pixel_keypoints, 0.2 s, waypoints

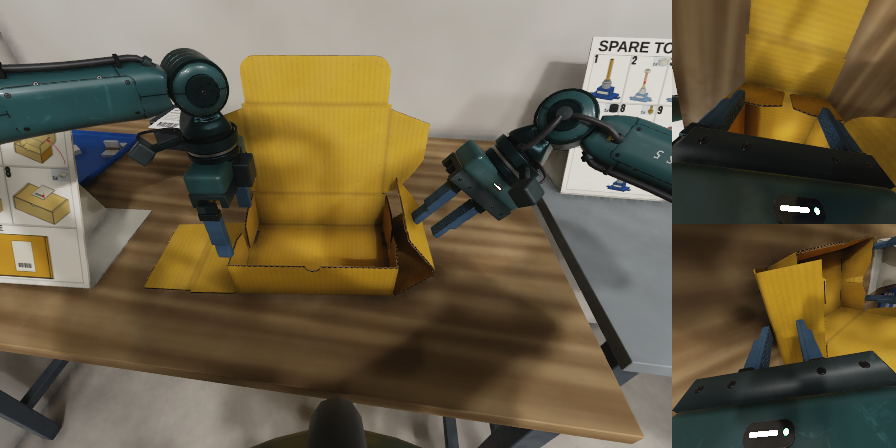R 143 -3 498, -63 58 53, -78 -48 -41, 34. L -155 -2 504, 1 75 66, 3 -66 75, 103. Base. Head 0 42. Camera 416, 0 -75 -67

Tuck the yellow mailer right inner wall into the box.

R638423515590519524551477497 L382411528410473524389555521 B500500500
